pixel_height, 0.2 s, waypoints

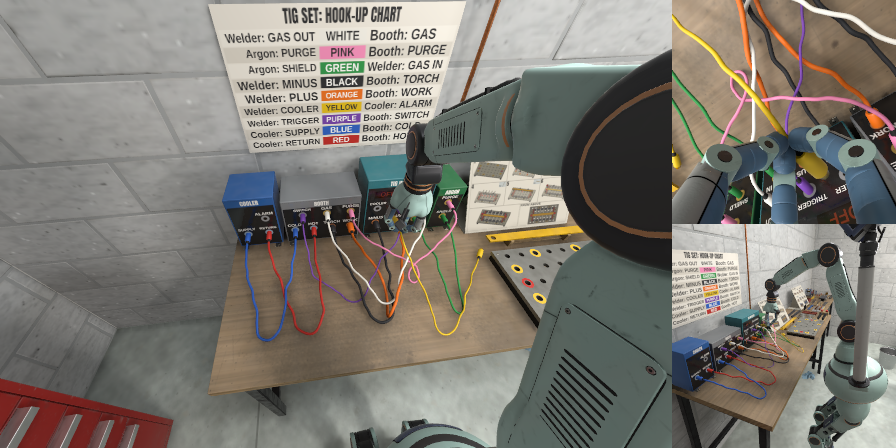R 174 467 438, 0 99 11, -54 -9 84, 0, tips 0 -5 147, 11 6 146, -5 4 149. Base. Head -8 46. Camera 685, 0 72 69, 100 0 0

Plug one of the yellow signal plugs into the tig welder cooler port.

R388225151499495501524t500521486i474485481m530483475 B500500500 E502500
